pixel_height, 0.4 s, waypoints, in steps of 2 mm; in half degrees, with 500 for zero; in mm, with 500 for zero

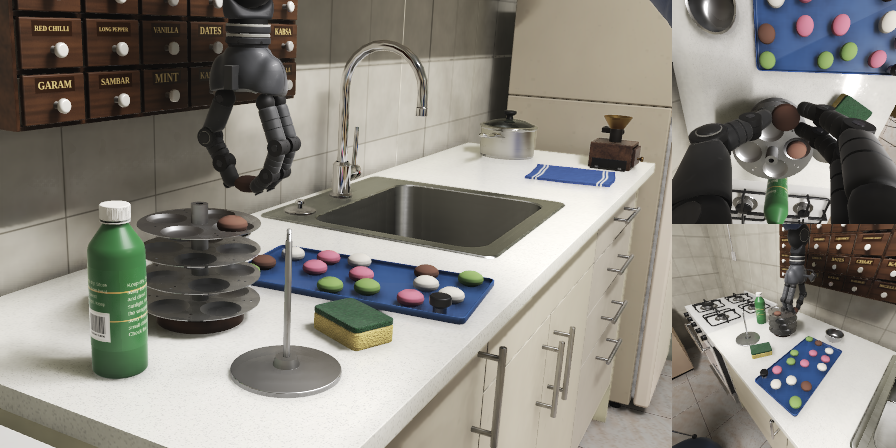R -116 213 1064, 0 100 1, 90 0 -43, 30, tips 0 -27 176, 15 26 178, -15 26 178. Camera 1307, 1 25 97, 100 -4 0

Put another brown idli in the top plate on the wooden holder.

R199171557499488500485t500506498i500495498m500496499
